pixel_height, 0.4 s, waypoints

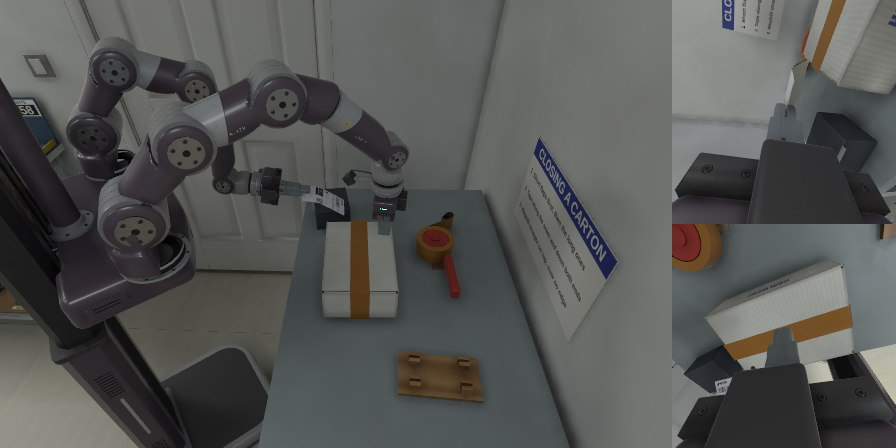R 93 653 720, 0 100 5, -21 4 -98, 0. L -110 675 914, 98 19 -1, -19 98 -4, 0. Base. Camera 868, -2 66 75, 100 4 0

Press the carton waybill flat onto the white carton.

R381217231504484499500 L335224187503512495499 B500500500
